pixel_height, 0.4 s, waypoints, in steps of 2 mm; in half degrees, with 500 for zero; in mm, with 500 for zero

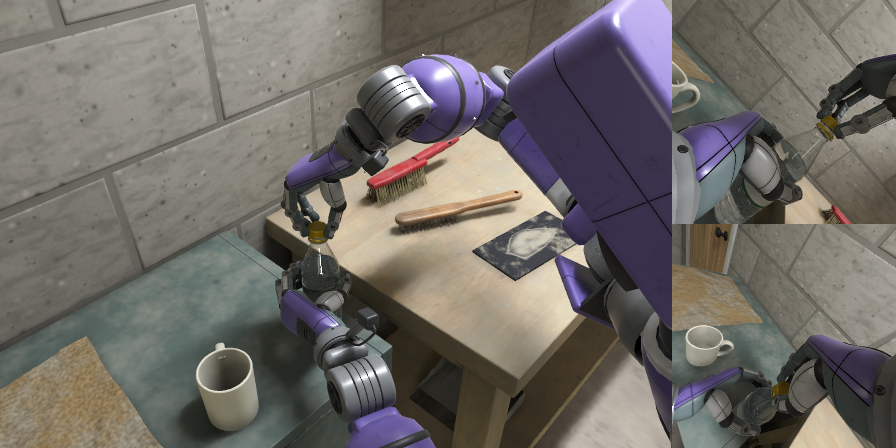R -47 480 642, -1 100 0, -96 -1 29, 20, tips 16 28 125, 20 62 125, 4 64 125, -12 57 122. L -46 575 649, 24 11 97, 97 4 -24, 56, tips 15 -9 125, 21 -81 126, 4 -79 125, -12 -80 122. Camera 1585, -2 59 80, 100 4 0

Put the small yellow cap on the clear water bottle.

R313227552500572499486t501521493i499488496m501491497r500501500 L319273505500500500495t500501500i500508500m500502500r500501500
